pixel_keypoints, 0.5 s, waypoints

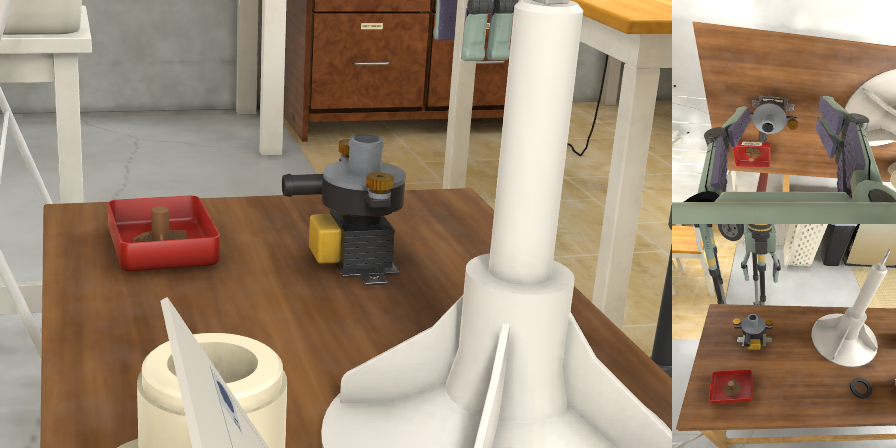R 124 -182 1077, -4 93 36, 33 35 -88, 80. Camera 1106, 4 -93 -35

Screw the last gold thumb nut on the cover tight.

done
